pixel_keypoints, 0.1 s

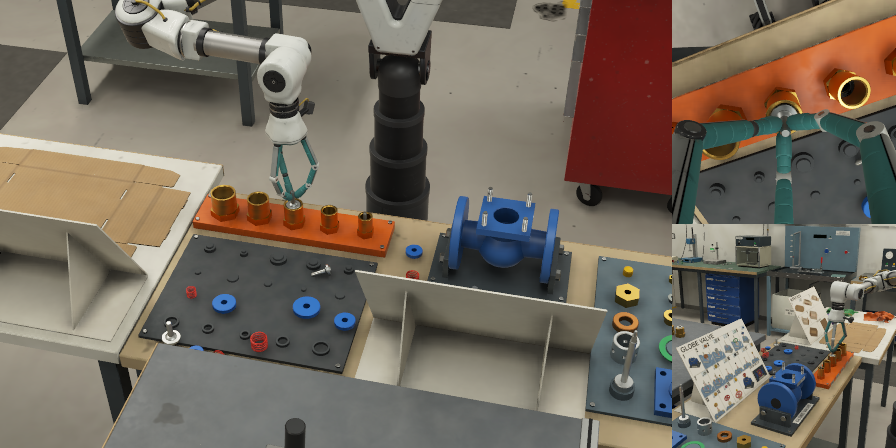R -94 -65 2169, 4 79 61, 44 53 -72, 5, tips 0 -8 198, 9 4 199, -7 4 199. Base. Camera 1445, -2 -76 -65

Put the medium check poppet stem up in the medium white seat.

R452390505454458504458465506t500506498i486494494m514496494 B500500500
